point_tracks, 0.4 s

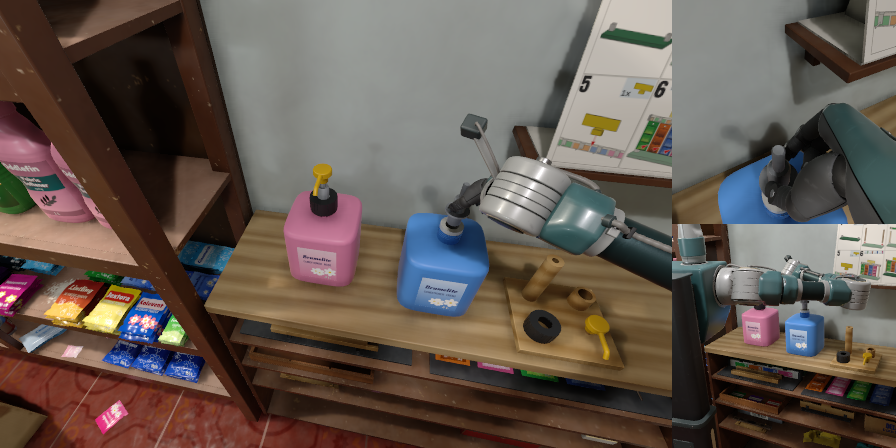R 228 -39 587, -32 24 92, 83 -40 39, 9, tips 15 29 124, 15 62 125, 7 45 63, -10 42 56, -22 41 51. Base. Camera 650, 0 -71 -71
0: (516.2, 176.9, 0.477)
1: (455.4, 204.4, 0.581)
2: (466.5, 198.4, 0.593)
3: (0.015, 0.029, 0.124)
4: (0.015, 0.062, 0.125)
5: (0.007, 0.045, 0.063)
6: (-0.010, 0.042, 0.056)
7: (-0.022, 0.041, 0.051)
base: (0.000, 0.000, 0.000)

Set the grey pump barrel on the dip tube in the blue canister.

0: (512.7, 181.4, 0.485)
1: (455.2, 207.3, 0.591)
2: (462.6, 203.3, 0.599)
3: (0.017, 0.049, 0.118)
4: (0.018, 0.043, 0.118)
6: (-0.011, 0.042, 0.056)
7: (-0.021, 0.041, 0.051)
